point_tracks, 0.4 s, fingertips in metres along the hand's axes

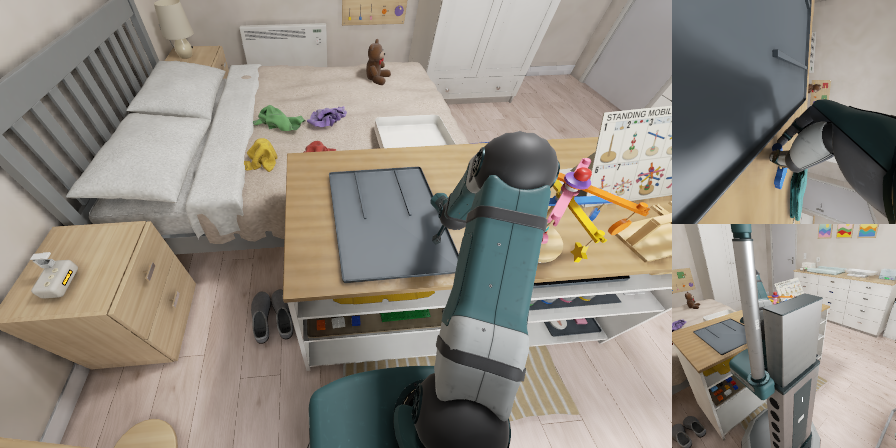R 373 -40 986, 62 25 74, -41 -70 58, 3, tips 15 35 124, 15 62 125, 7 43 72. Base. Head -6 50. Camera 1525, 0 -64 -77
0: (435.1, 199.4, 0.897)
1: (450.8, 213.1, 0.980)
2: (446.5, 208.4, 0.993)
3 thumb: (0.015, 0.035, 0.124)
4 index: (0.015, 0.062, 0.125)
5 middle: (0.007, 0.043, 0.072)
base: (0.000, 0.000, 0.000)
head: (-0.096, 0.873)

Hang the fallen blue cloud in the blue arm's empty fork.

0: (436.0, 190.5, 0.886)
1: (448.4, 209.0, 0.971)
2: (444.9, 204.8, 0.983)
3 thumb: (0.015, 0.038, 0.124)
4 index: (0.016, 0.059, 0.125)
head: (-0.097, 0.872)
